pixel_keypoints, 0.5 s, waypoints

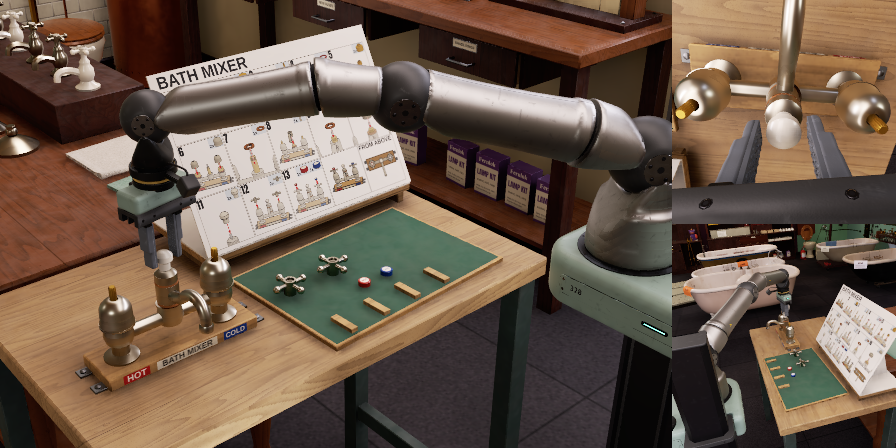R -265 45 1401, 1 88 47, -65 36 -67, 37. Base. Camera 1680, -1 -88 -47

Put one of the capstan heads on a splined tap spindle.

R340384497359480500332501498 B500500500
